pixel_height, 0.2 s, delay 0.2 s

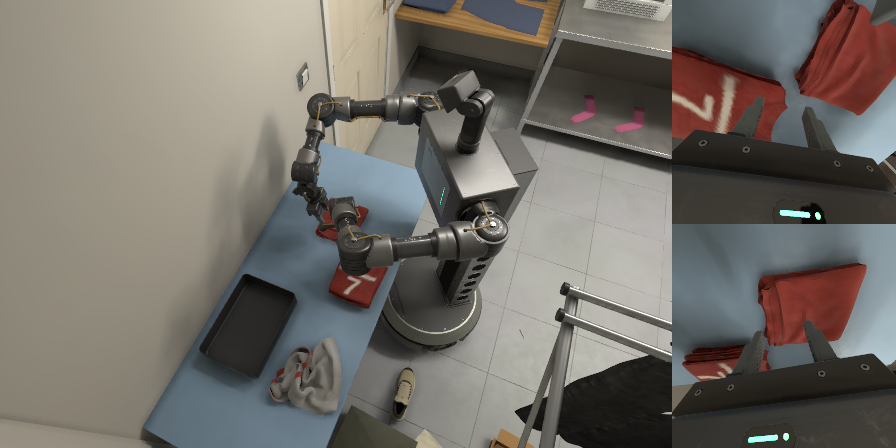R -141 1439 920, 22 98 -2, 24 -3 97, 55. L -48 1440 794, 0 99 11, 25 -11 96, 54. Base. Camera 1573, -5 85 52, 100 6 0

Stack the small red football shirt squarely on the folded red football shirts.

R320217109504510497500 L346234110502510503502 B500500500
